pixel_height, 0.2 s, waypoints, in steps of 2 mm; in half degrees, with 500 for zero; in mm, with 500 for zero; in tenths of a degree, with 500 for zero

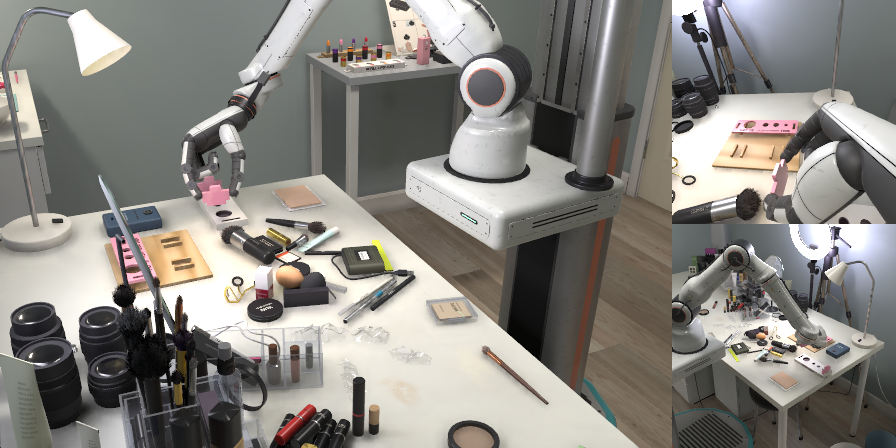R -252 588 1375, 15 76 -63, -96 -2 -26, 32, tips 20 30 176, 21 103 178, 9 63 93, -15 60 82, -31 58 75. Base. Camera 1423, 0 44 90, 100 0 0

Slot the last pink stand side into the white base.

R224195406486487498485t501506499i501494499m500500500r500500500l501500500 B500500500
